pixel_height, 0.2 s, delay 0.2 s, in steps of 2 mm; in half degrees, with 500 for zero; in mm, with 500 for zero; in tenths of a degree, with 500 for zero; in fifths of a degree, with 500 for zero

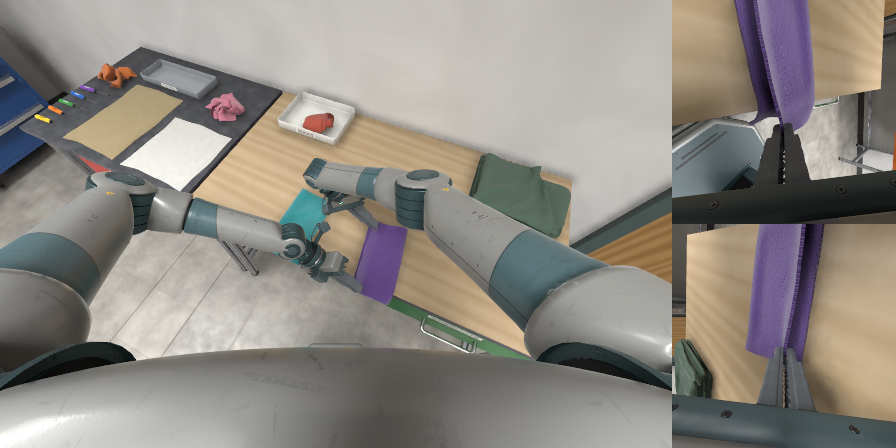R 123 782 448, 66 72 -22, -68 70 23, 4. L 61 782 237, 65 72 -22, 69 -69 -23, 3. Base. Head 0 60. Camera 1609, 0 87 50, 100 0 0

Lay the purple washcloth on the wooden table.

R372224413500500500502 L356287413500500500499 B500500500
